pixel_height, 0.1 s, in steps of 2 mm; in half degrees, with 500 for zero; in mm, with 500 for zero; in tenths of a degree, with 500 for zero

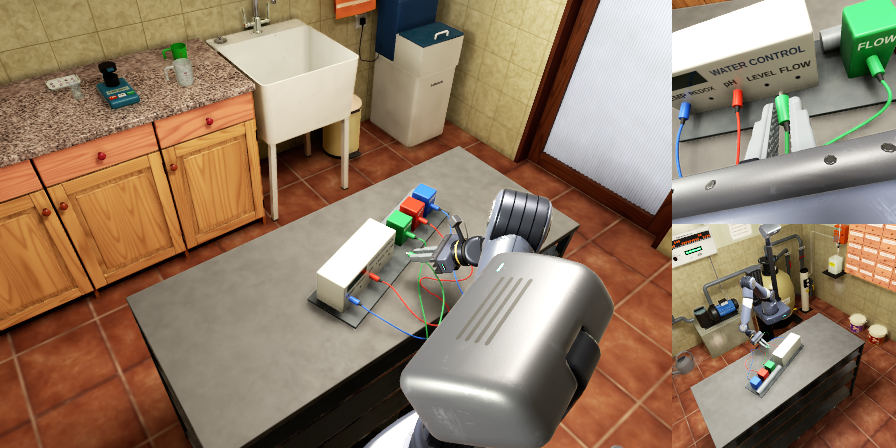R 241 966 904, -72 55 43, 52 1 85, 14. Base. Camera 1929, 2 69 73, 100 -2 0

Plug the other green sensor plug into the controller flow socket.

R408256464501505500486 B500500500
